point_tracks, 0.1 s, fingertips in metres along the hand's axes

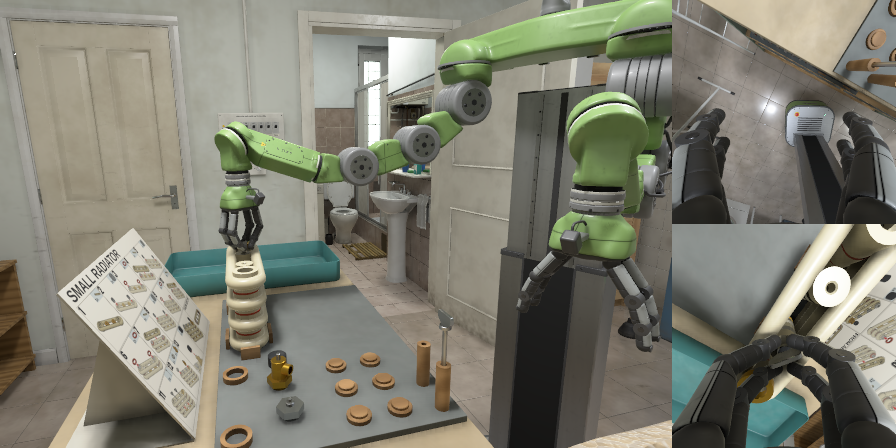R -234 51 983, 2 98 21, -64 18 -75, 5, tips 18 -10 147, 18 11 146, -18 11 147, -18 -10 147. L 343 129 545, 2 98 21, -64 -15 76, 126, tips 18 74 147, 18 -74 147, -18 -74 147, -18 74 147. Base. Camera 458, -2 -98 -21
0: (238.3, 195.9, 0.958)
1: (245.9, 242.2, 0.993)
2: (237.9, 244.4, 0.974)
3 thumb: (0.018, -0.010, 0.147)
4 index: (0.018, 0.011, 0.146)
5 middle: (-0.018, 0.011, 0.147)
6 ring: (-0.018, -0.010, 0.147)
10: (591.5, 231.7, 0.519)
11: (528.4, 300.1, 0.600)
12: (646.7, 334.8, 0.489)
13 thumb: (0.018, 0.074, 0.147)
14 index: (0.018, -0.074, 0.147)
15 middle: (-0.018, -0.074, 0.147)
16 ring: (-0.018, 0.074, 0.147)
base: (0.000, 0.000, 0.000)

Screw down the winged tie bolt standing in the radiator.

0: (238.5, 196.0, 0.958)
1: (247.2, 242.8, 0.988)
2: (237.1, 244.0, 0.979)
3 thumb: (0.018, -0.010, 0.146)
4 index: (0.018, 0.010, 0.147)
5 middle: (-0.018, 0.010, 0.146)
6 ring: (-0.018, -0.012, 0.147)
10: (591.8, 231.9, 0.519)
11: (528.6, 300.2, 0.599)
12: (646.9, 335.0, 0.489)
